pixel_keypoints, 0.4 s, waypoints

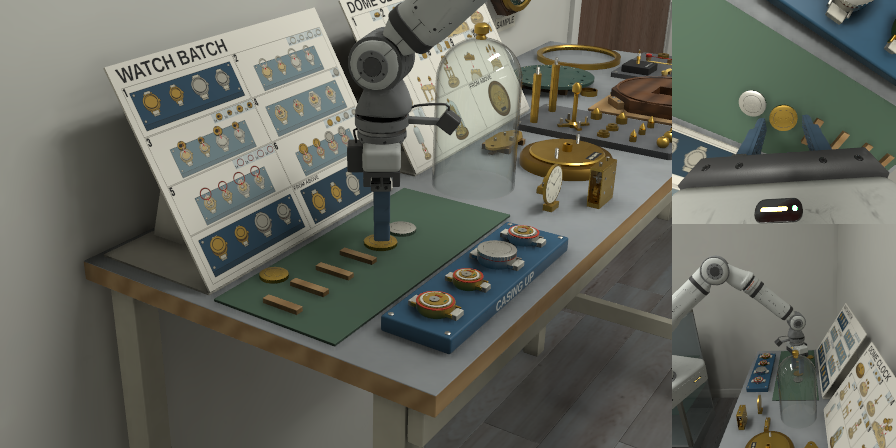R 62 -2 1283, 2 91 41, -5 41 -91, 52. Camera 565, -1 -91 -41

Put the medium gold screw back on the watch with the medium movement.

R544373502540482502546515502
